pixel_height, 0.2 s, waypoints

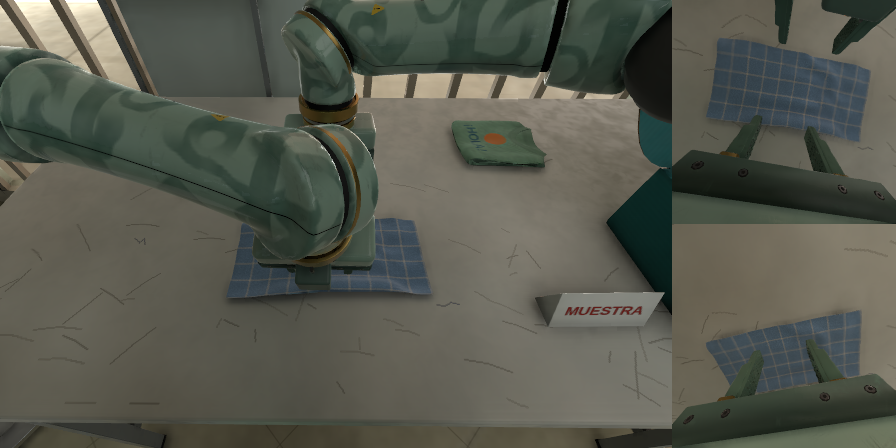R -8 335 339, 1 100 -4, 100 -1 3, 60. L -20 338 218, 0 94 34, 100 1 -3, 60. Base. Head 0 50. Camera 414, 0 77 64, 100 0 0

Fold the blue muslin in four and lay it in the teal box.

R327194077501502501500 L322263075500498499500 B500500500 E500499
